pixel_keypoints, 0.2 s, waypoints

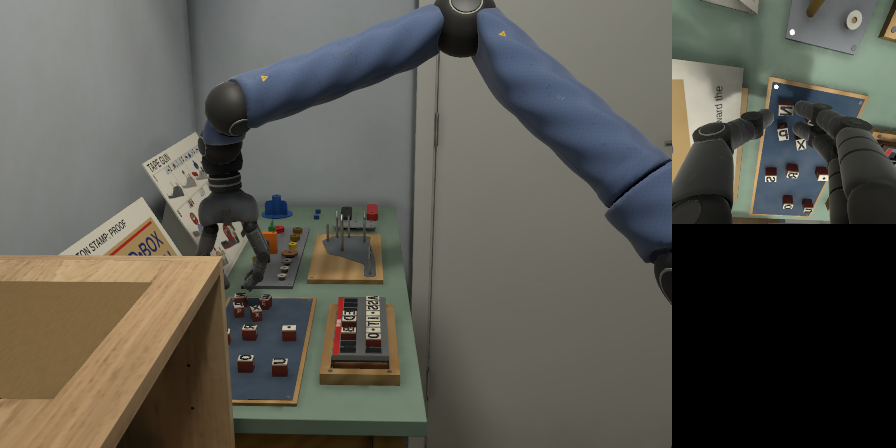R -191 105 1235, 7 95 30, 99 -9 6, 26, tips 0 -25 177, 15 23 178, -15 23 178. Base. Camera 523, -1 -96 -29

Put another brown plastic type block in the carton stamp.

R395504504389593504415590504t500499501i500499500m500500500 B500500500
